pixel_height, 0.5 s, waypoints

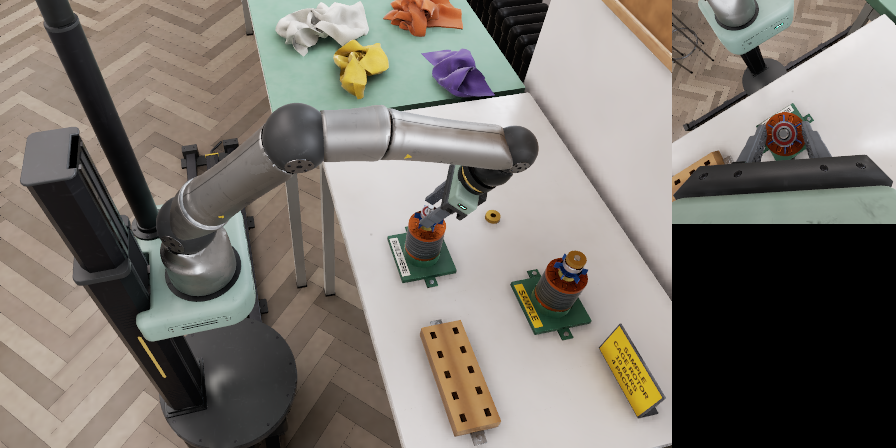R 182 819 671, -48 87 13, 27 0 96, 50. Base. Camera 976, 0 79 61, 100 0 0

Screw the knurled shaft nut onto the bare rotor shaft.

R440195185499481493500 B500500500
